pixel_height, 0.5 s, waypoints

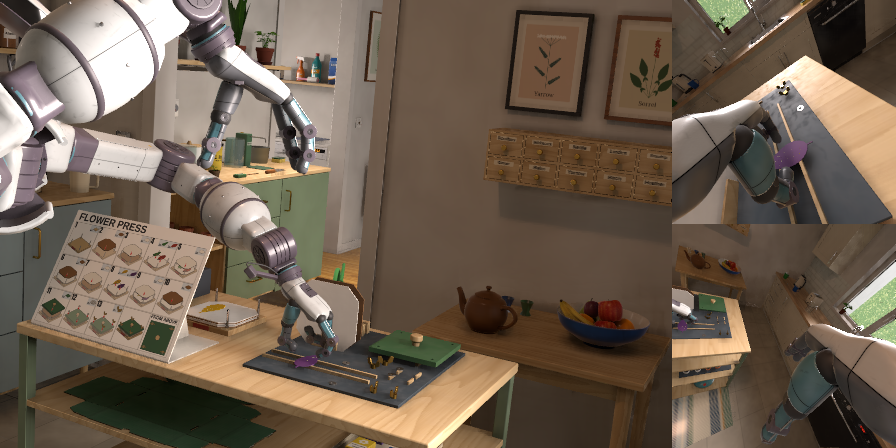R -111 155 1305, 1 100 -1, 94 -1 33, 119, tips 21 -14 152, 30 130 154, 6 130 155. L -13 656 1888, 0 100 0, -89 0 45, 30, tips 24 -23 134, 24 -93 136, 9 -54 93. Base. Camera 687, 2 18 98, 100 -8 0

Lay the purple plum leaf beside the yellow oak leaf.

R252158532t500500500i500500500m500500500 L307361015500499500499t499500500i500500500m500500500 B500500500
